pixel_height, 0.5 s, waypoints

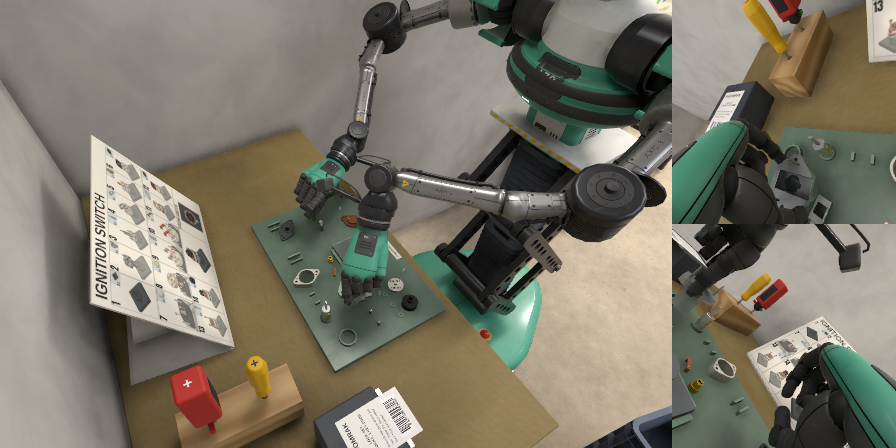R -58 655 611, -45 79 -42, -30 -58 -76, 2, tips 17 34 107, 19 59 108, 6 44 74, -10 40 66, -21 39 60. L 37 656 429, -1 100 0, 29 0 96, 32, tips 15 -14 124, 15 -76 125, 6 -45 62, -10 -43 56, -22 -42 51. Base. Camera 745, 0 74 67, 100 0 0

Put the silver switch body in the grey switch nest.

R309217090500500500501t500500500i500500500m500500501r500500500l500500499 L359236106501500501484t501481497i502519496m500500500r500500500l501501501
